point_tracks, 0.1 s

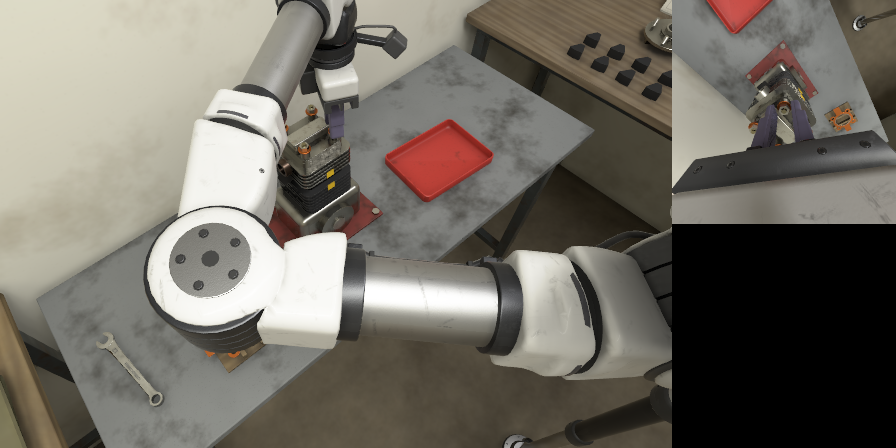R -3 -153 677, 4 54 84, 25 81 -53, 21. Base. Camera 1458, -4 -55 -84
0: (329.1, 54.3, 0.576)
1: (329.8, 112.9, 0.688)
2: (336.4, 131.6, 0.666)
base: (0.000, 0.000, 0.000)

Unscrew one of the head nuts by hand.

0: (328.5, 55.2, 0.576)
1: (336.2, 113.2, 0.688)
2: (329.4, 132.3, 0.667)
